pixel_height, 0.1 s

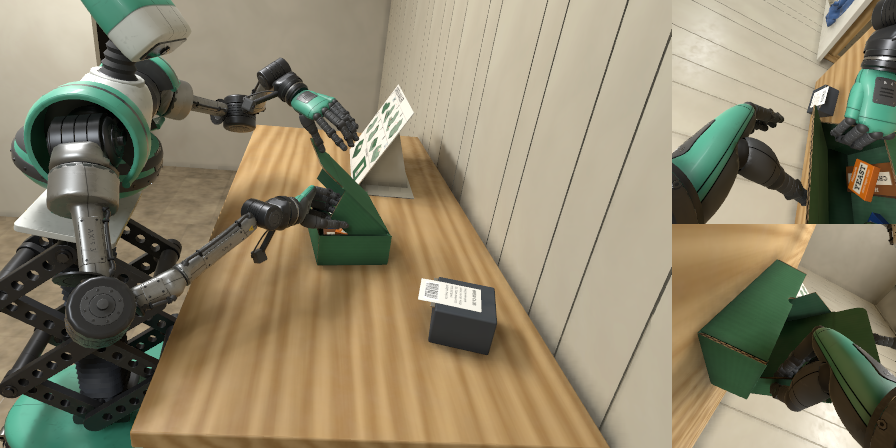R 52 484 1003, 94 27 20, -21 0 98, 4, tips 15 27 124, 18 44 123, 5 47 124, -12 49 121, -28 51 109. L 23 337 1074, 58 81 -8, -43 38 82, 96, tips 15 12 123, 21 -105 125, 4 -106 126, -13 -107 122, -28 -104 102. Base. Camera 589, 4 44 90, 100 -9 0

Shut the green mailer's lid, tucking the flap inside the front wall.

R334219107500494500526t500490500i499524501m500518501r500514500l500516500 L331145251t500499501i500500500m500500500l500500500 B500500500
